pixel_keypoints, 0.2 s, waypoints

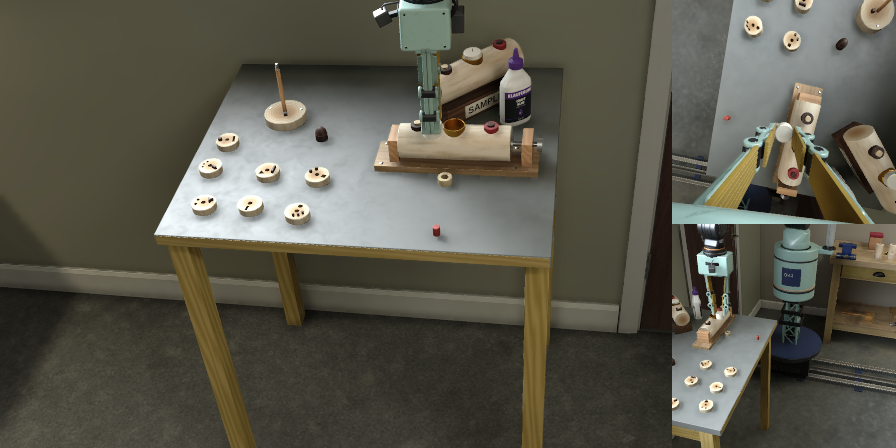R 168 -194 1684, 10 75 65, 13 -66 74, 34. Camera 1109, -12 -75 -65

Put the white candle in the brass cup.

R604227506607327507607304504
